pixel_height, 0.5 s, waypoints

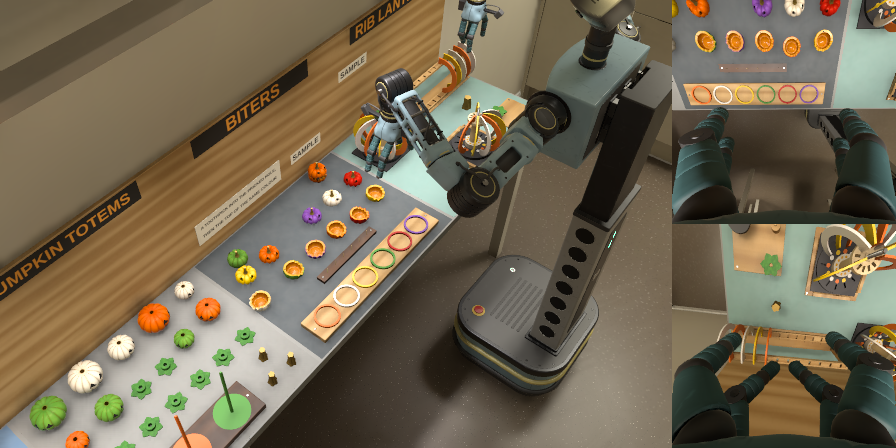R 409 1226 1860, 1 100 -1, -53 0 -85, 87, tips 19 -52 131, 19 51 131, -19 13 131, -19 -12 131. L 118 1174 1262, 0 100 0, 64 0 76, 112, tips 19 66 131, 19 -66 131, -19 -66 131, -19 66 131. Base. Camera 1514, -1 75 66, 100 2 0

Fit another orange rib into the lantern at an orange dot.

R455050197501513500499i500500500m500500499r500500499 L389155339 B500500500
